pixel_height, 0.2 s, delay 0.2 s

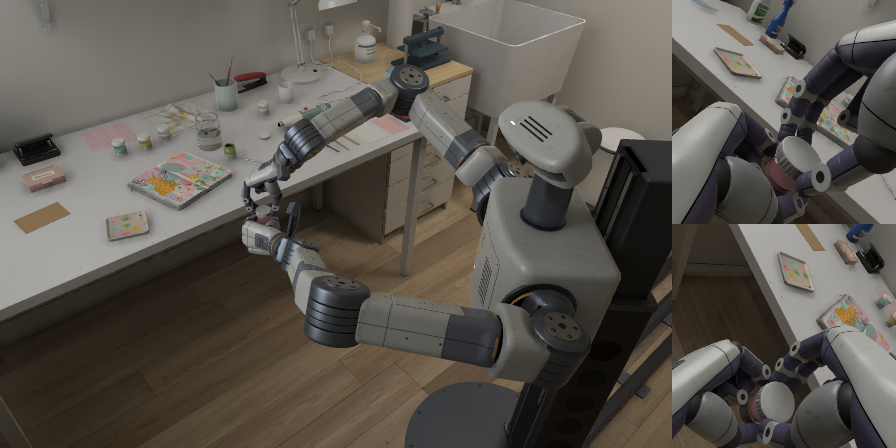R -168 774 1054, -1 100 1, -97 -1 22, 29, tips 16 21 124, 25 66 125, 6 66 125, -10 41 56, -22 42 51. L -173 814 1067, -1 32 95, 100 5 -1, 10, tips 17 -25 123, 17 -54 124, 6 -46 60, -10 -43 56, -22 -42 51. Base. Camera 886, 1 61 79, 100 -1 0

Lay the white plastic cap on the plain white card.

R262207115500440500485t501526492i497485495m500487495r500502499l500500500 L262218071500521499490t499472491i502517492m500501504r500500500l501501500
